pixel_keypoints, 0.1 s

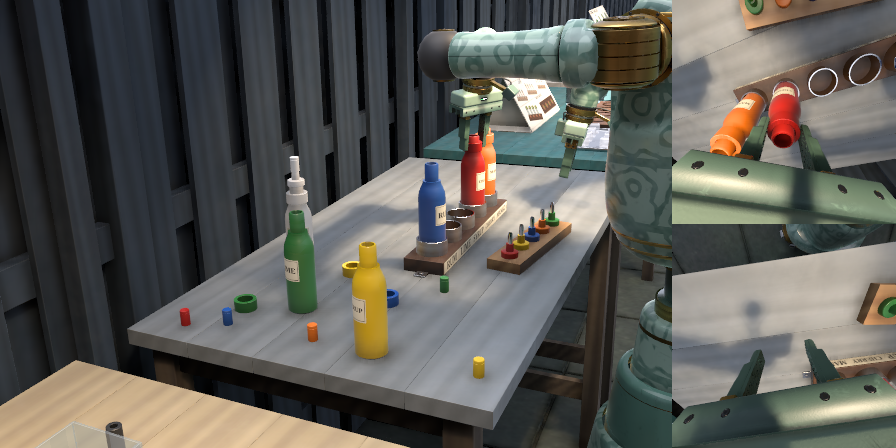R 547 -131 1827, -13 92 38, -38 31 -87, 57. L 304 -181 1712, -1 90 43, -86 22 -47, 41. Base. Camera 593, -5 -95 -32

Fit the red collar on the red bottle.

R740344500728412496725421505 L639299500621382498648373502 B500500500
